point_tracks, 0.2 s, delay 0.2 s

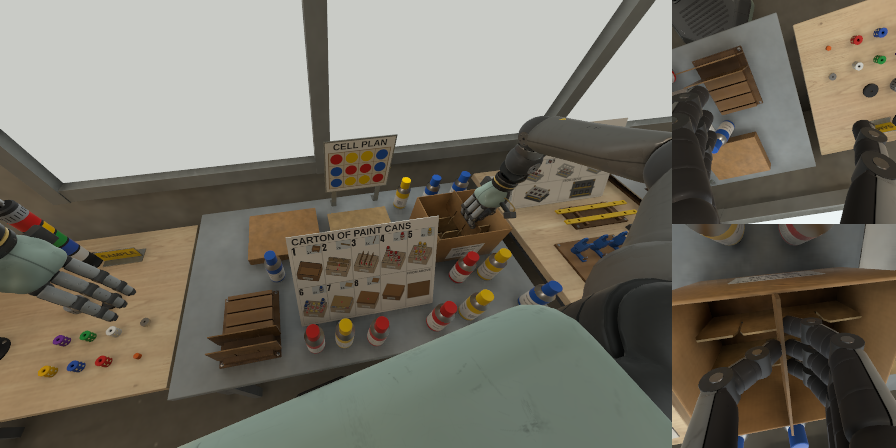R 441 -16 817, -14 63 77, -97 5 -22, 0, tips 0 -10 144, 23 6 147, 0 7 146, -23 7 146. L -450 124 445, 0 62 79, -98 -14 12, 126, tips 0 76 145, 23 -74 147, 0 -74 147, -23 -74 147. Base. Camera 803, 0 -61 -79
0: (494.8, 191.2, 0.725)
1: (474.2, 217.9, 0.819)
2: (468.9, 218.1, 0.815)
3: (0.000, -0.010, 0.144)
4: (0.023, 0.006, 0.147)
5: (0.000, 0.007, 0.146)
6: (-0.023, 0.007, 0.146)
10: (9.9, 258.9, 0.351)
11: (43.8, 286.5, 0.453)
12: (115.8, 300.8, 0.436)
13: (0.000, 0.076, 0.145)
14: (0.023, -0.074, 0.147)
15: (0.000, -0.074, 0.147)
16: (-0.023, -0.074, 0.147)
base: (0.000, 0.000, 0.000)

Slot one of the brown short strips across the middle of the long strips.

0: (491.0, 195.3, 0.739)
1: (471.2, 221.1, 0.834)
2: (466.0, 221.4, 0.829)
3: (0.000, -0.003, 0.141)
4: (0.023, 0.002, 0.145)
5: (0.000, 0.003, 0.145)
6: (-0.023, 0.002, 0.145)
10: (10.1, 258.8, 0.351)
11: (44.0, 286.3, 0.454)
12: (115.8, 300.6, 0.437)
